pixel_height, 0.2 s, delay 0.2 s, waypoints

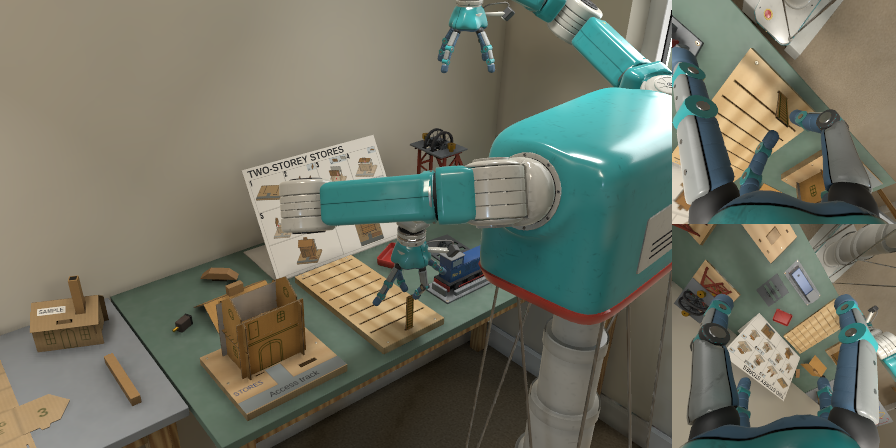R 288 393 1509, 0 100 0, -75 0 -66, 126, tips 0 -73 123, 72 0 123, 0 72 123, -72 0 123. L 142 810 1199, 1 100 0, 58 -1 -81, 22, tips 0 18 123, 96 0 109, 0 -17 123, -95 0 110. Base. Camera 931, -1 47 88, 100 2 0

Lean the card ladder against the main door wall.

R465061539500500500500t500500500m500500500r500500500 L409291118500500500499t500498500i500500500m500502500r498500498 B501500500
